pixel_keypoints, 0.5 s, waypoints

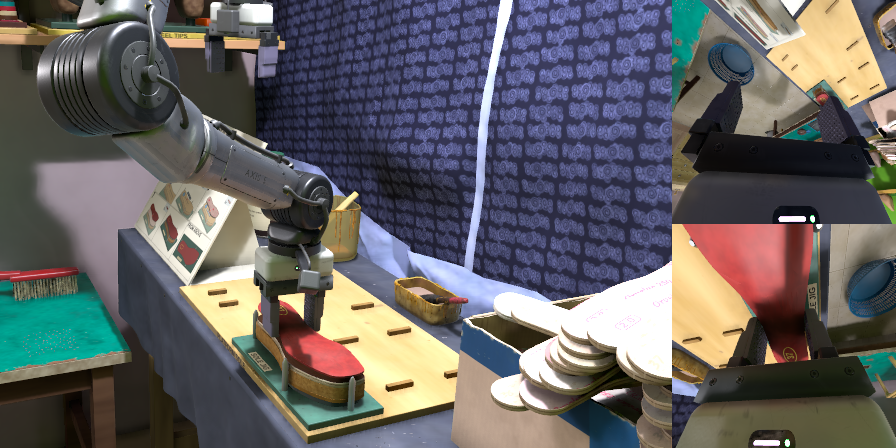R -60 133 1032, -5 96 27, -91 7 -40, 49. L -161 -264 1280, -5 96 27, 88 17 -45, 94. Camera 493, 5 -96 -27

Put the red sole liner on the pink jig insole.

R458529503484648506425659500 L406156500
